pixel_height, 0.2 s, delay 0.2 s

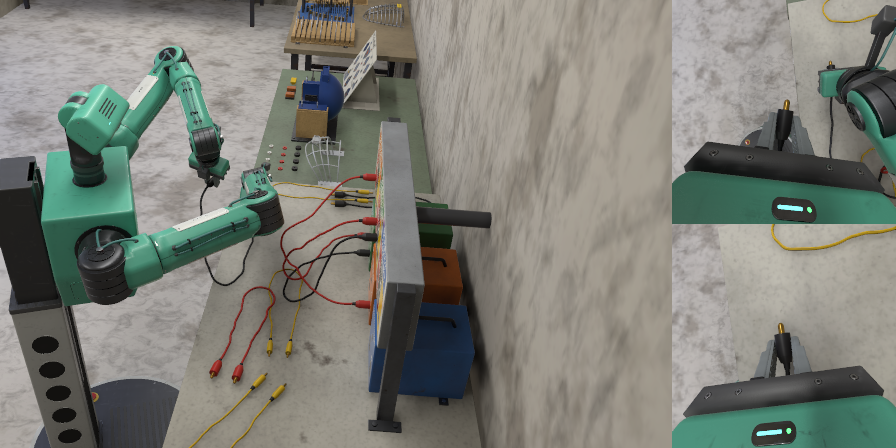R -173 1233 1806, 3 87 50, 100 0 -6, 22. L -310 1060 1695, -2 89 45, 94 17 -30, 21. Base. Camera 1287, 4 58 82, 100 -7 0

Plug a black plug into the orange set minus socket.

R263188152500510505478 L217176244501514498479 B500500500
